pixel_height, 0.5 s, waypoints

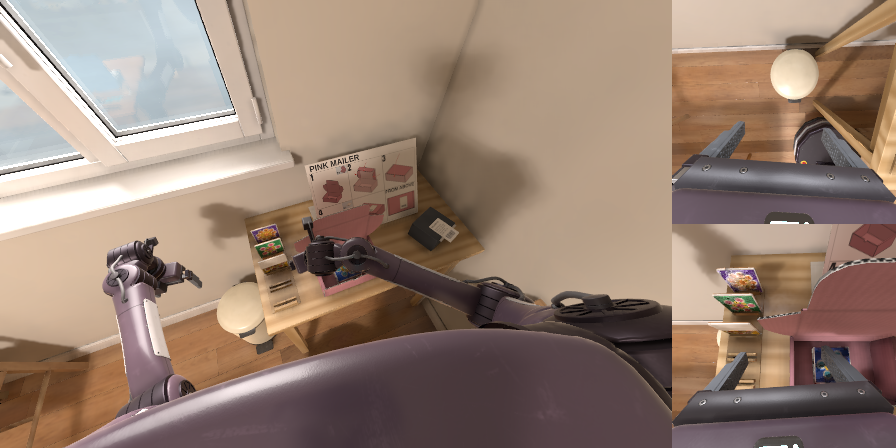R -75 639 329, -23 86 46, 90 0 44, 105. L -486 718 258, 0 100 0, 97 0 24, 110. Base. Head -14 55. Camera 793, 0 82 57, 100 0 0

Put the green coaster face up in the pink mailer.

R267257160512494505500 L177288074 B500500500
